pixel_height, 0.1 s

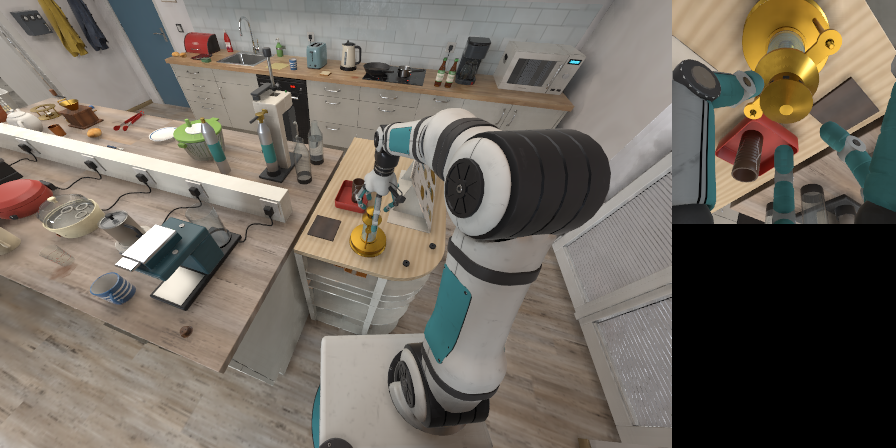R 139 552 558, -1 100 5, -89 -4 46, 62, tips 0 -38 147, 113 -37 129, 24 32 146, -23 31 147, -112 -37 129. Base. Camera 777, 0 76 65, 100 0 0

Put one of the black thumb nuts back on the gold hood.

R382205238513496495487t500506500i499500500m495493500r503495500l500500500 B500500500
